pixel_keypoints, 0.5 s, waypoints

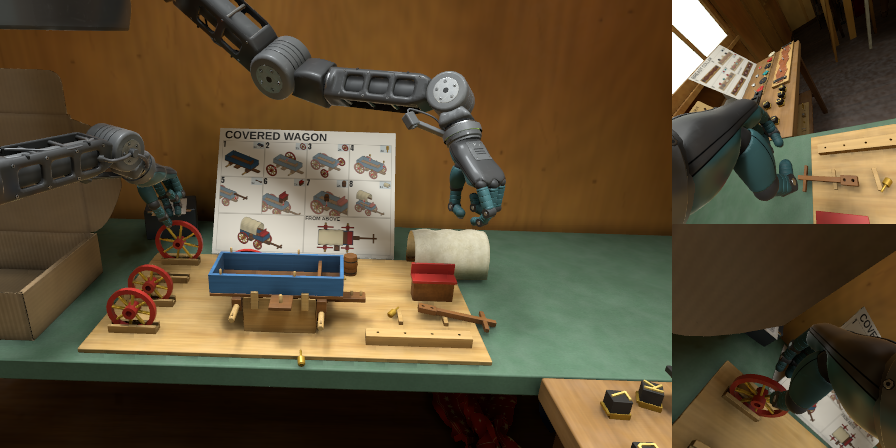R -348 -17 1016, 25 84 49, -2 -50 87, 28, tips 15 25 124, 24 69 126, 6 68 125, -10 40 66. L 222 -1 816, -3 93 36, -41 -34 85, 11, tips 17 -29 106, 18 -65 107, 6 -43 74, -10 -40 66. Base. Camera 1308, 3 -93 -37

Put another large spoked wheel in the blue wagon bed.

R311420505332502509338488501t500506500i499494500m500495500r500500499 L640393500625494498635501503t500500500i500500500m500500500r500500500 B500500500
